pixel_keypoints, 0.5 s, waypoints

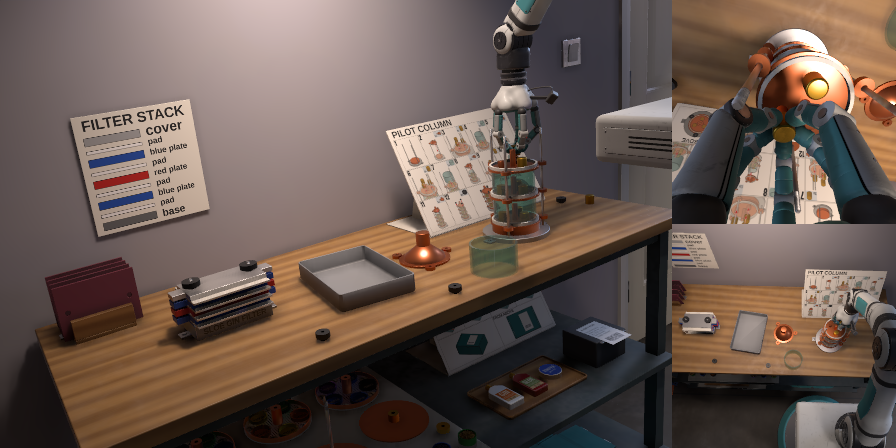R 431 -185 1531, 10 96 27, -98 4 20, 16, tips 0 -16 145, 15 -5 145, 9 13 145, -9 13 145, -15 -5 146. Base. Camera 515, -12 -95 -28

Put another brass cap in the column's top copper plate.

R675323504681396505673398503t499518489i477508484m486481485r514481485l526507481 B500500500
